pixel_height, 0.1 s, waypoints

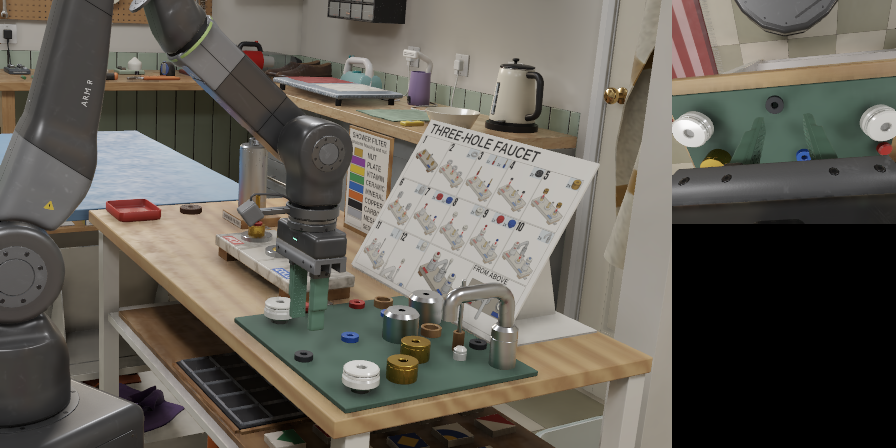R -14 429 1184, 0 100 0, -49 0 87, 42. Base. Camera 495, 1 25 97, 100 -6 0

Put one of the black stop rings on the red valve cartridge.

R305331047499501499500 B500500500
